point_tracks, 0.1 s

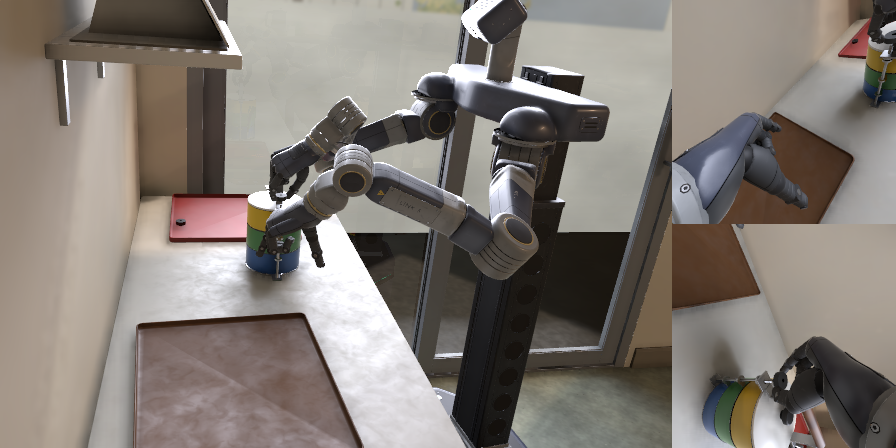R -125 -66 1442, -30 70 65, -83 14 -54, 11, tips 15 29 124, 15 65 125, 7 45 63, -10 43 56, -22 42 51. L -88 62 1176, -4 85 53, 97 15 -17, 72, tips 15 12 123, 15 -106 124, 6 -43 75, -10 -41 66, -21 -39 60. Base. Camera 706, 9 -92 -37
0: (294.3, 154.4, 1.364)
1: (286.6, 193.7, 1.450)
2: (274.8, 195.1, 1.433)
3: (0.015, 0.029, 0.124)
4: (0.015, 0.065, 0.125)
5: (0.007, 0.045, 0.063)
6: (-0.010, 0.043, 0.056)
7: (-0.022, 0.042, 0.051)
10: (288.7, 200.5, 1.113)
11: (312.0, 259.7, 1.169)
12: (265.2, 251.7, 1.184)
13: (0.015, 0.012, 0.123)
14: (0.015, -0.106, 0.124)
15: (0.006, -0.043, 0.075)
16: (-0.010, -0.041, 0.066)
17: (-0.021, -0.039, 0.060)
base: (0.000, 0.000, 0.000)

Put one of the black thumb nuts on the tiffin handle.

0: (294.5, 156.3, 1.367)
1: (284.7, 195.7, 1.450)
2: (277.1, 196.6, 1.439)
3: (0.016, 0.041, 0.121)
4: (0.017, 0.053, 0.122)
6: (-0.010, 0.044, 0.055)
10: (288.8, 200.5, 1.113)
11: (312.1, 259.7, 1.169)
12: (265.3, 251.8, 1.184)
14: (0.015, -0.105, 0.124)
15: (0.006, -0.044, 0.075)
16: (-0.010, -0.040, 0.066)
17: (-0.021, -0.039, 0.059)
